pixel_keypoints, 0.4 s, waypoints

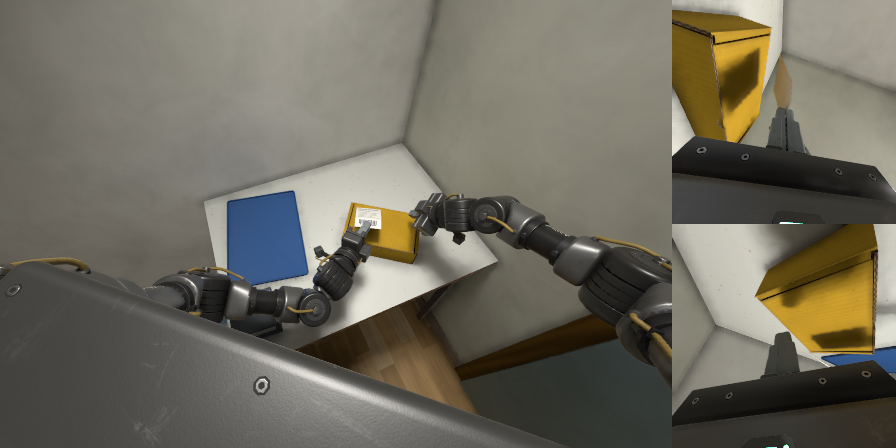R 234 -29 848, -25 -4 97, -55 83 -11, 0. L 88 7 806, 46 -61 65, 2 -72 -69, 0. Base. Head 18 56. Camera 825, 0 -56 -83

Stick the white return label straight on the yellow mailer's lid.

R602482502581475503577487502 L525543547544501538543505531 B500500500 E499500
